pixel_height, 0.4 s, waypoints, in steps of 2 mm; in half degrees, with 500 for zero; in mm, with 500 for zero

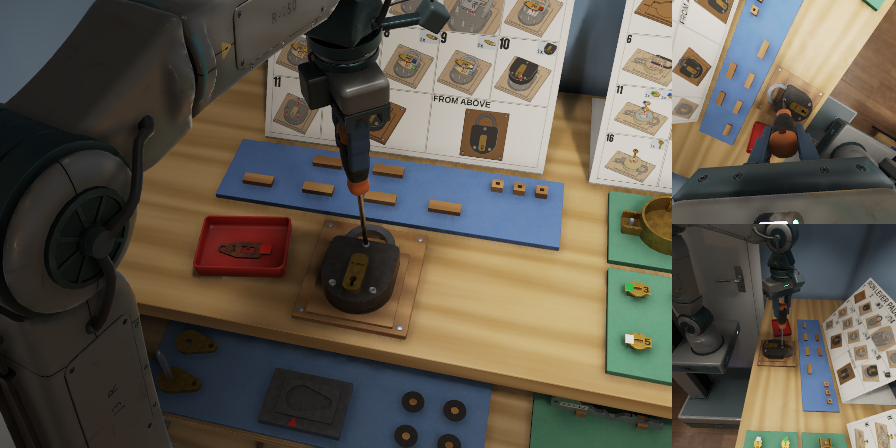R -12 521 567, 1 100 0, 34 0 -94, 31. Camera 1584, -4 75 66, 100 6 0

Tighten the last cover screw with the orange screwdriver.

R351145530500554501491
